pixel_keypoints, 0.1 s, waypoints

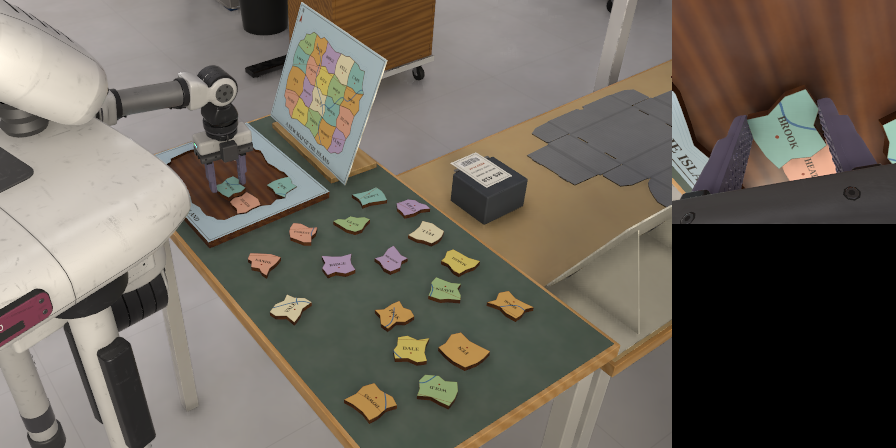R -228 -89 1619, 1 79 62, 89 -29 35, 53. Base. Camera 973, -1 -78 -62

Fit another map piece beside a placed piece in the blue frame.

R386364501377443502405431500 B500500500
